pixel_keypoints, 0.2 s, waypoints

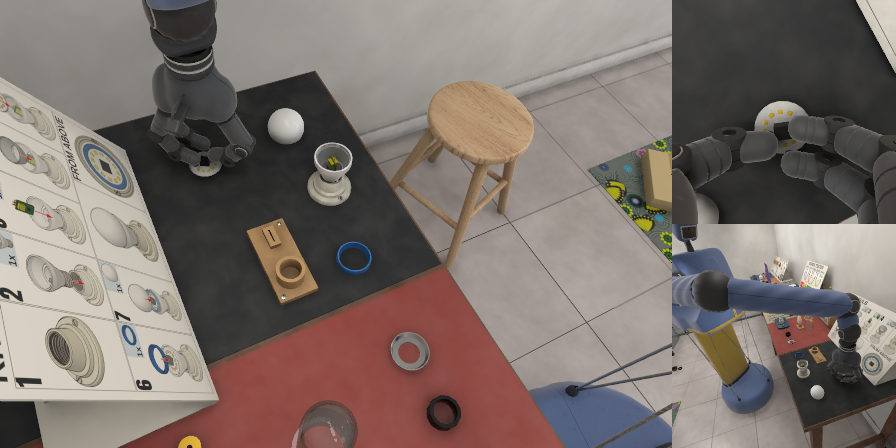R -199 -103 809, -10 53 84, -96 -26 5, 5, tips 0 -16 159, 15 13 161, -15 9 159. Camera 664, 9 -54 -84

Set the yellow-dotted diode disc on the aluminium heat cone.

R368291466384383472370382468t500502499i500497499m500500500
